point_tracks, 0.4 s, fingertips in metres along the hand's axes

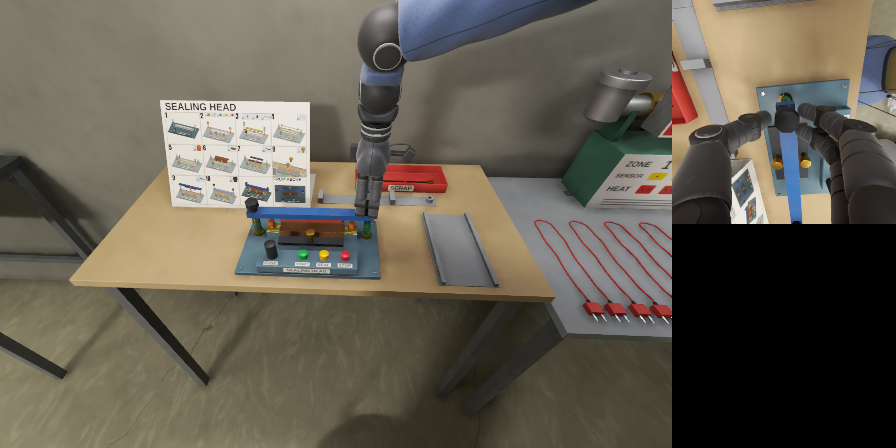R 80 -50 708, 0 73 69, -20 67 -71, 33, tips 0 -28 177, 15 27 178, -15 27 178. Base. Head -4 43. Camera 574, 0 -72 -69
0: (371.9, 159.4, 0.626)
1: (368.9, 195.9, 0.727)
2: (366.4, 209.4, 0.689)
3 thumb: (0.000, -0.028, 0.177)
4 index: (0.015, 0.027, 0.178)
5 middle: (-0.015, 0.027, 0.178)
base: (0.000, 0.000, 0.000)
head: (-0.070, 0.758)

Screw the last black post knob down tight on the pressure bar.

0: (370.9, 159.4, 0.625)
1: (360.2, 197.1, 0.723)
2: (373.9, 208.2, 0.692)
3 thumb: (0.000, -0.027, 0.177)
